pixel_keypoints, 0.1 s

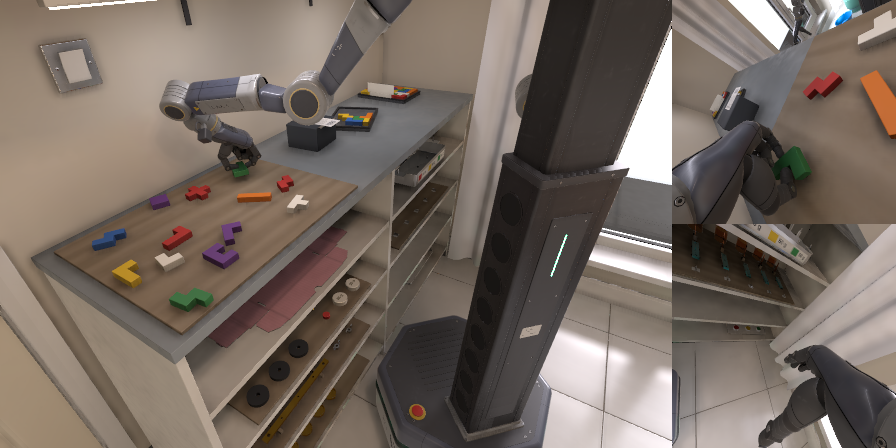R 658 0 1208, 4 83 55, -22 -53 82, 96, tips 15 -12 123, 21 106 124, 4 106 125, -13 107 122, -28 104 102. L -252 -147 1008, -5 71 70, -89 28 -35, 6, tips 18 -32 106, 18 -61 108, 6 -43 68, -10 -40 61, -21 -40 55. Base. Camera 1327, -4 -83 -56

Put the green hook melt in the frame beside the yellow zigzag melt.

R712450500715514500691485500t500500500 L398341484401404487408402484t500492497i501508496m500500498r500500498l500500499 B500500500
